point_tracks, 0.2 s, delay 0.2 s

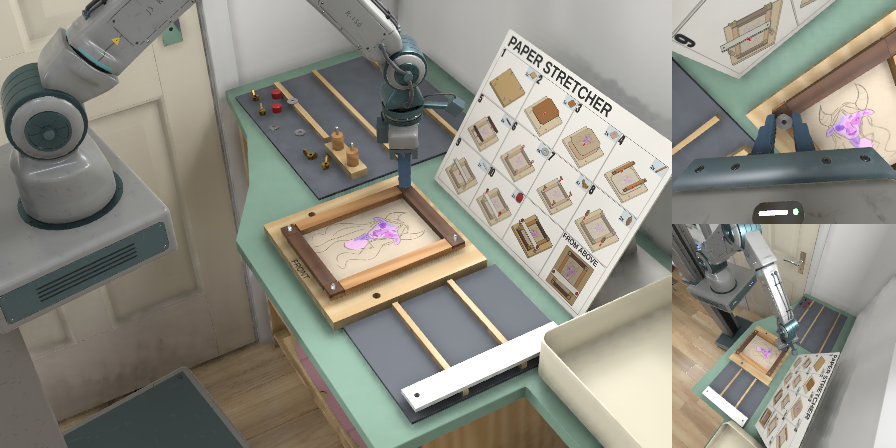R 120 -86 1642, 7 76 64, -6 64 -76, 21. Base. Camera 1065, -7 -76 -64
0: (402.3, 116.0, 1.565)
1: (403.9, 166.7, 1.658)
2: (403.8, 180.9, 1.627)
base: (0.000, 0.000, 0.000)

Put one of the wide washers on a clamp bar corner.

0: (402.8, 118.3, 1.570)
1: (404.2, 169.5, 1.661)
2: (404.2, 182.2, 1.633)
